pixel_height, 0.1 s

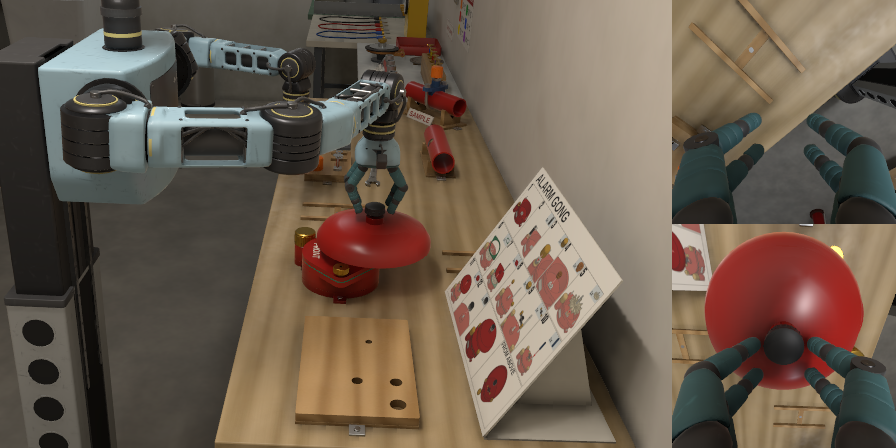R 95 576 1366, 0 100 0, -100 0 -5, 46, tips 19 -31 131, 19 31 131, -19 30 131, -19 -31 131. L -72 613 1696, 0 100 0, -71 0 -70, 44, tips 18 30 131, 19 -30 131, -19 -29 131, -19 30 131. Base. Camera 733, 2 41 91, 100 -4 0

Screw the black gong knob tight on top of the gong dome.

R368203158500419500499t500500500i500500500m500500500r500501500 L294159121500500500499t500501500i500500500m500500500r500500500 B500500500
